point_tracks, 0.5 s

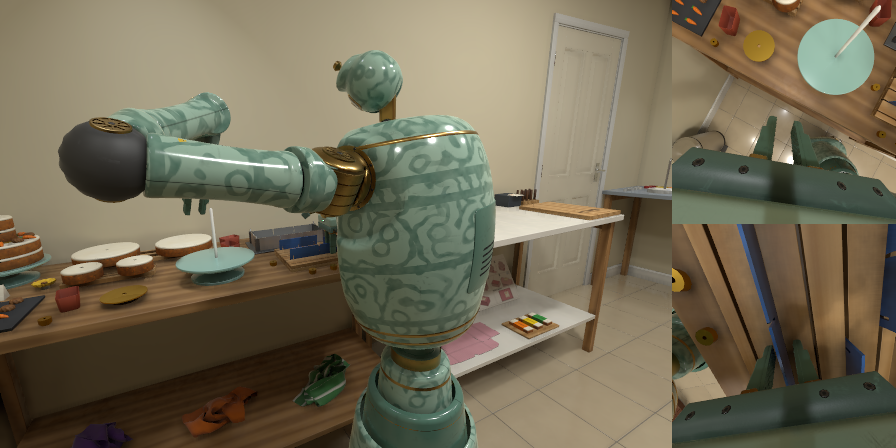R -19 89 1119, 3 98 22, -42 -19 89, 26. L -319 -35 706, -30 85 43, 75 -7 66, 22. Base. Camera 1222, -3 -97 -22
0: (328.7, 215.1, 1.093)
1: (332.5, 249.6, 1.099)
2: (327.2, 246.3, 1.140)
10: (199.8, 157.4, 0.654)
11: (203.2, 207.2, 0.720)
12: (183.8, 207.8, 0.692)
base: (0.000, 0.000, 0.000)

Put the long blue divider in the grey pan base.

0: (328.6, 214.9, 1.093)
1: (330.8, 248.5, 1.111)
2: (328.5, 247.1, 1.128)
10: (199.7, 157.5, 0.654)
11: (203.1, 207.2, 0.720)
12: (183.8, 207.9, 0.692)
